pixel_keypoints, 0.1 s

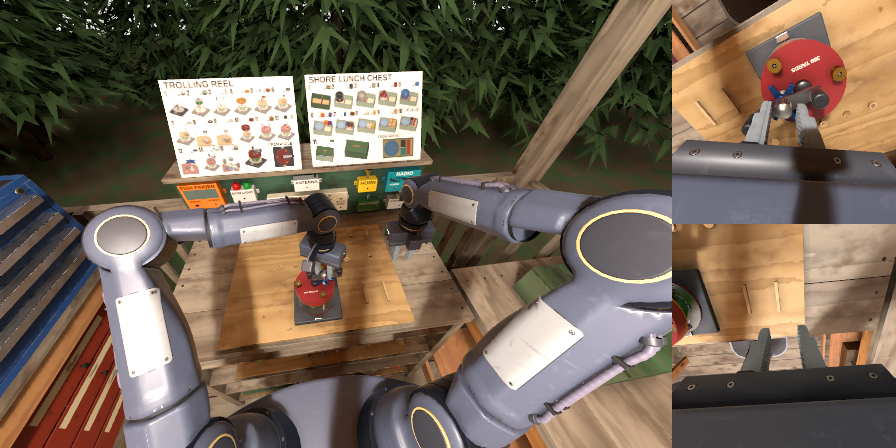R 186 89 635, 0 71 70, 99 -10 9, 31. L -34 136 639, 0 71 70, -92 -27 27, 28. Base. Camera 723, 0 -71 -70

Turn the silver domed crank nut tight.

R574501500 L483515454477556457493563462 B500500500
